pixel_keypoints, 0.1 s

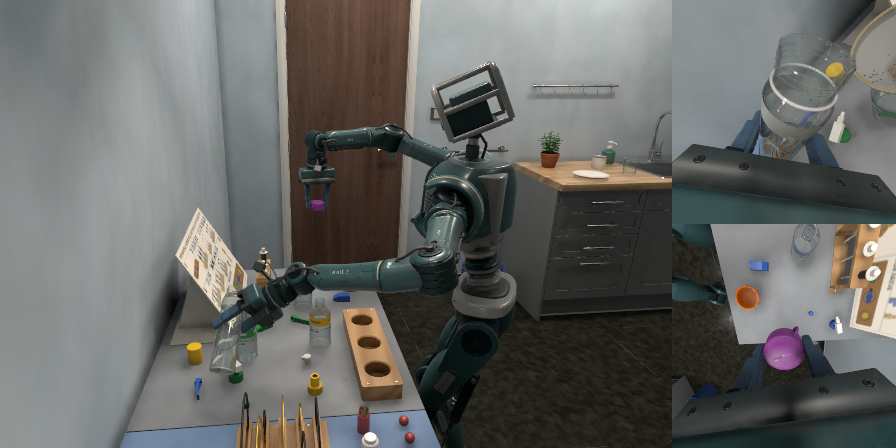R -63 -65 1598, -1 95 32, -96 9 -28, 49. L -250 237 1102, -83 55 8, 42 51 75, 54. Base. Camera 753, 1 -94 -33

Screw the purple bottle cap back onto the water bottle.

R480416500489468499472470501 L433611500398660497381646503 B500500500
